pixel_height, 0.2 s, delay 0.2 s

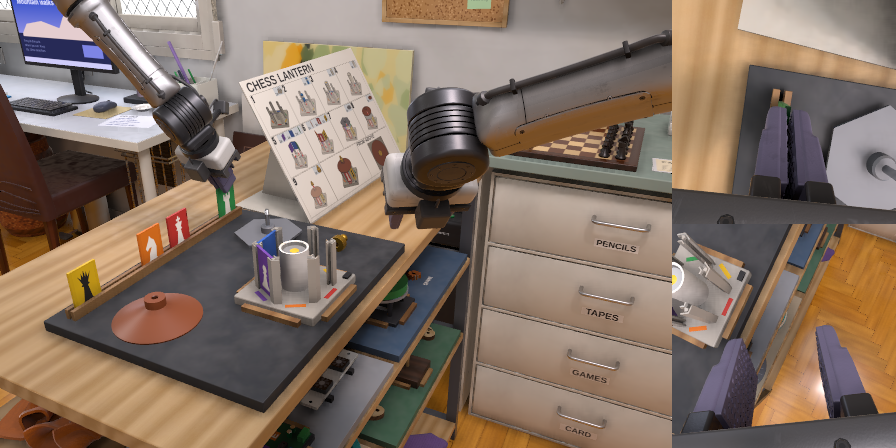R 92 305 673, -6 74 67, 100 0 9, 44. L -218 415 1061, 24 86 46, 88 0 -47, 3. Base. Camera 513, -1 43 90, 100 2 0

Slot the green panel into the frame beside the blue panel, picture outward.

R415209208 L222168122500500500497 B500500500
